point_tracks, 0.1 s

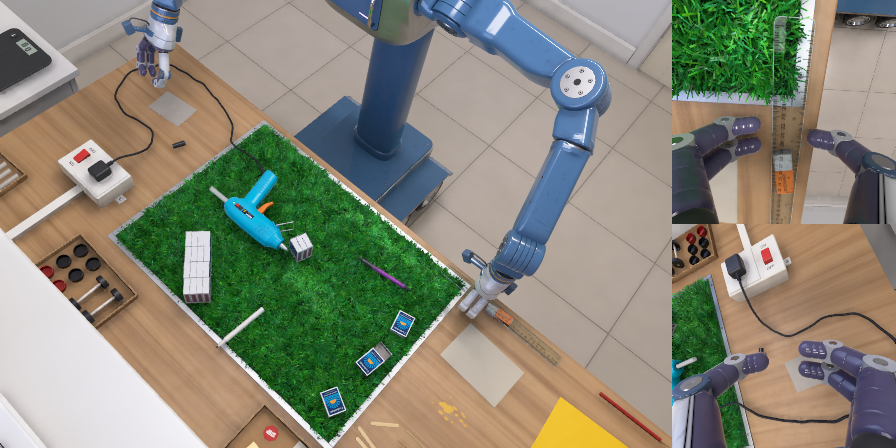R -424 -329 1322, -35 77 53, -54 -63 56, 29, tips 0 -24 129, 12 22 131, -12 22 130. L 312 163 1277, -13 47 87, 66 -62 43, 44, tips 0 31 130, 12 -30 131, -12 -30 130. Camera 1141, 10 -50 -86
0: (160.2, 29.7, 1.259)
1: (154.0, 84.7, 1.308)
2: (146.4, 74.3, 1.335)
3: (0.000, -0.024, 0.129)
4: (0.012, 0.022, 0.131)
5: (-0.012, 0.022, 0.130)
10: (496.2, 275.6, 1.172)
11: (483.7, 286.9, 1.291)
12: (467.5, 306.4, 1.263)
13: (0.000, 0.031, 0.130)
14: (0.012, -0.030, 0.131)
15: (-0.012, -0.030, 0.130)

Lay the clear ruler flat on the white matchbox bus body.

0: (160.3, 29.7, 1.258)
1: (154.1, 84.7, 1.308)
2: (146.4, 74.3, 1.335)
3: (0.000, -0.024, 0.130)
4: (0.012, 0.022, 0.130)
10: (496.1, 275.5, 1.173)
11: (482.3, 288.4, 1.289)
12: (468.9, 304.7, 1.266)
13: (0.000, 0.025, 0.130)
14: (0.012, -0.025, 0.131)
15: (-0.012, -0.025, 0.130)
